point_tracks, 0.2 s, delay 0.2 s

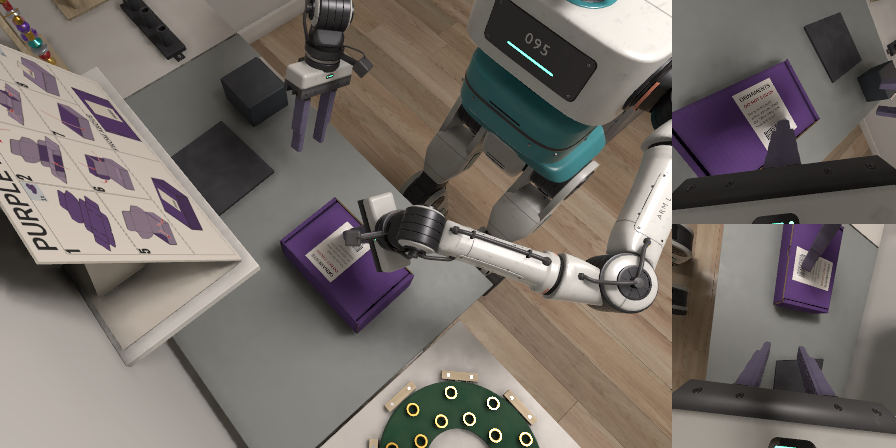R -56 -172 964, -19 71 68, -69 40 -61, 50. L 30 22 945, -38 5 93, -27 -96 -5, 0. Base. Camera 1767, 0 -41 -91
0: (316.8, 85.0, 0.883)
1: (319.6, 133.6, 0.985)
2: (294.6, 143.7, 0.943)
10: (377.6, 231.9, 0.834)
11: (348.6, 229.2, 0.944)
12: (351.3, 238.8, 0.945)
base: (0.000, 0.000, 0.000)

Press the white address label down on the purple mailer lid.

0: (317.0, 85.5, 0.883)
1: (319.5, 134.0, 0.986)
2: (294.6, 144.0, 0.943)
10: (379.3, 231.0, 0.839)
11: (350.4, 228.2, 0.950)
12: (353.1, 237.8, 0.951)
